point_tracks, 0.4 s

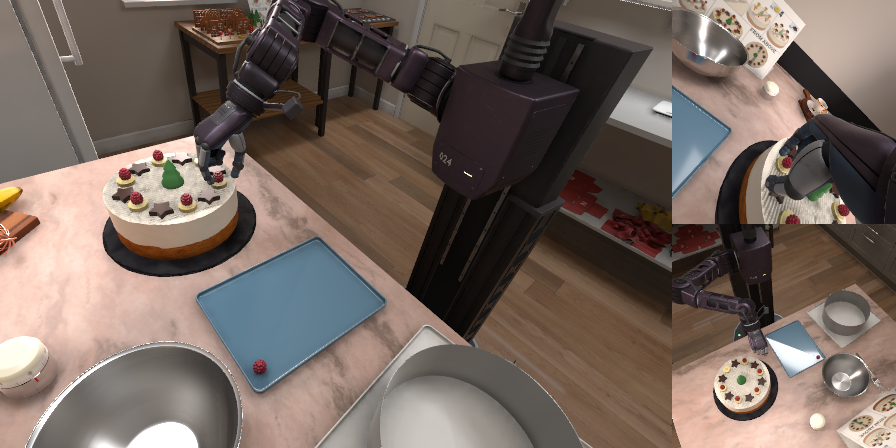R -188 -81 594, -13 75 65, -80 31 -51, 16, tips 12 19 104, 13 60 105, 6 37 62, -8 34 55, -18 33 50. Base. Camera 527, 11 -75 -66
0: (215.4, 104.6, 0.516)
1: (232.2, 171.7, 0.603)
2: (211.0, 176.9, 0.585)
3: (0.012, 0.019, 0.104)
4: (0.013, 0.060, 0.105)
5: (0.006, 0.037, 0.062)
6: (-0.008, 0.034, 0.055)
7: (-0.018, 0.033, 0.050)
base: (0.000, 0.000, 0.000)

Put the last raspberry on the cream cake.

0: (231.3, 145.9, 0.439)
1: (248.2, 217.4, 0.524)
2: (222.5, 221.4, 0.510)
7: (-0.018, 0.033, 0.049)
